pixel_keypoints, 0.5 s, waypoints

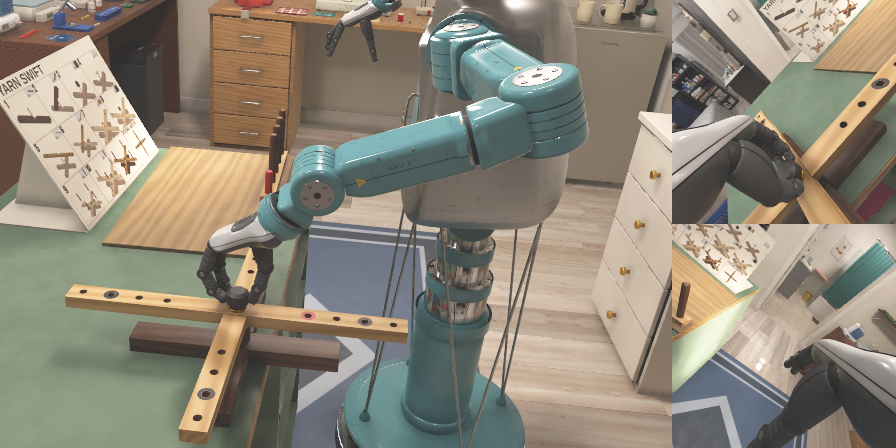R 42 -438 1783, -8 89 46, -98 -15 14, 96, tips 15 -12 123, 21 106 124, 4 106 125. L -136 96 961, -8 89 46, 98 16 -15, 24, tips 16 -27 124, 24 -64 125, 6 -67 125. Base. Camera 1436, 8 -89 -46

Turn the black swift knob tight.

R519175500537250500493242500t500500500i500500500 L403489501406611493398597508t504463483i497520493m499518492 B500500500
